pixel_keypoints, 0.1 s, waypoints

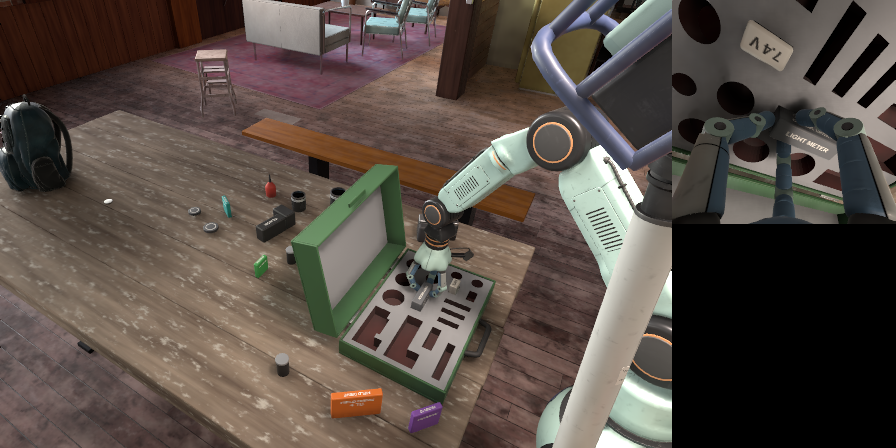R 248 171 1194, -3 82 58, -52 48 -71, 28, tips 0 -20 145, 20 12 146, -20 11 146. Base. Camera 921, 1 -80 -60

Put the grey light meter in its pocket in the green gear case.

R596541500593584503585602498t500498500i501501500m500501500
